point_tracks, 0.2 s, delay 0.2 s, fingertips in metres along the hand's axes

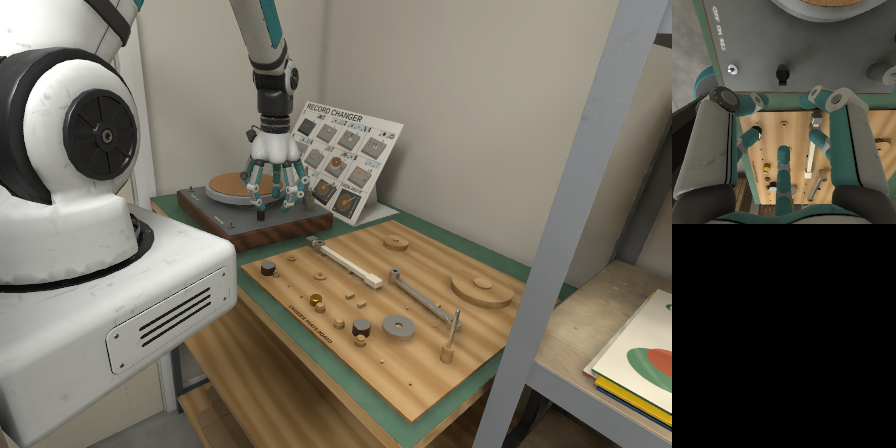R -135 -55 854, -8 91 41, 96 17 -20, 69, tips 0 -42 147, 40 -13 147, 25 34 147, -25 34 147, -40 -13 147. Base. Camera 436, 8 -91 -41
0: (274.1, 143.7, 0.805)
1: (254.6, 194.8, 0.863)
2: (292.5, 201.3, 0.846)
3 thumb: (0.000, -0.042, 0.147)
4 index: (0.040, -0.013, 0.147)
5 middle: (0.025, 0.034, 0.147)
6 ring: (-0.025, 0.034, 0.147)
7 little: (-0.040, -0.013, 0.147)
base: (0.000, 0.000, 0.000)

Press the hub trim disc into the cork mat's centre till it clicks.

0: (305.0, 153.3, 0.737)
1: (281.8, 207.8, 0.797)
2: (323.0, 216.0, 0.776)
3 thumb: (0.000, -0.043, 0.147)
4 index: (0.041, -0.014, 0.147)
5 middle: (0.025, 0.035, 0.147)
6 ring: (-0.026, 0.035, 0.147)
7 little: (-0.041, -0.013, 0.146)
